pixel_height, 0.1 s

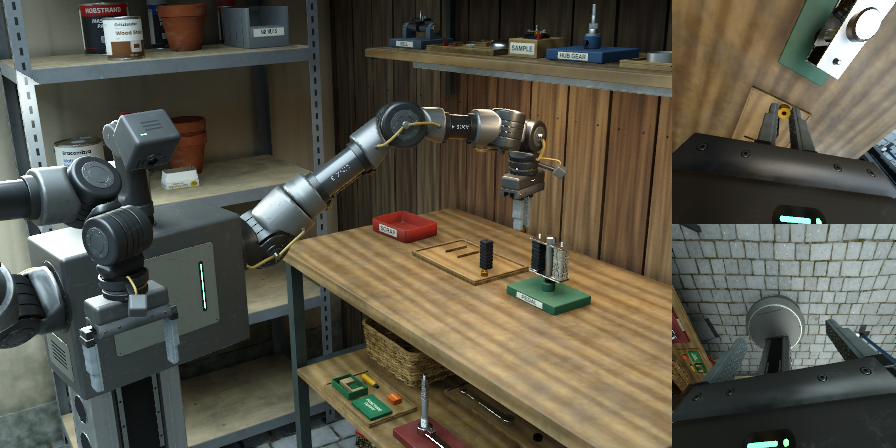R -317 524 973, 0 100 0, -76 0 -65, 110. L 412 532 1623, 0 100 0, -72 0 -69, 17. Base. Camera 679, -1 30 95, 100 4 0

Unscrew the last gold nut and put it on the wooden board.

R135367155 L511228122500517499484 B500500500
